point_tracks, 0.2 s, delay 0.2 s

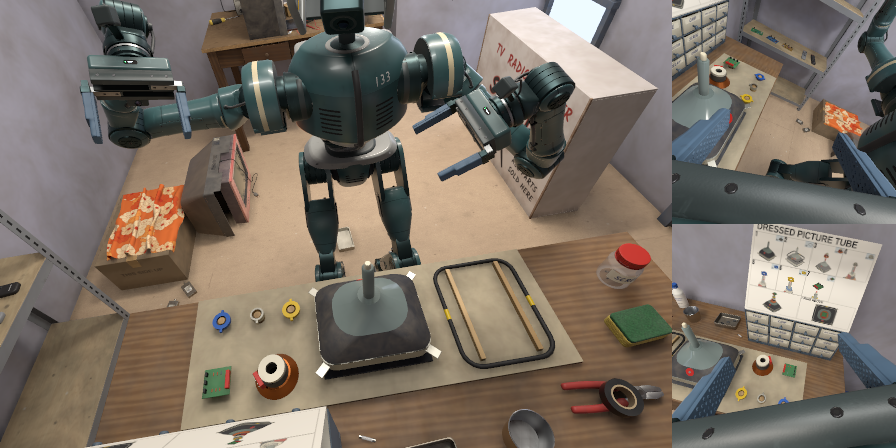R -292 -141 522, 30 93 -23, -88 17 -45, 110. L 178 -138 636, -85 44 29, -26 -83 50, 110. Base. Camera 760, -9 -64 -76
0: (130.3, 65.3, 0.549)
1: (188.6, 128.4, 0.551)
2: (91.9, 132.6, 0.493)
10: (494.7, 114.4, 0.601)
11: (417.7, 124.7, 0.668)
12: (445.6, 175.4, 0.604)
base: (0.000, 0.000, 0.000)

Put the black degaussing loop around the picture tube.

0: (130.3, 65.3, 0.549)
1: (188.6, 128.3, 0.551)
2: (91.9, 132.6, 0.493)
10: (490.2, 126.5, 0.620)
11: (422.1, 152.5, 0.667)
12: (445.1, 181.8, 0.631)
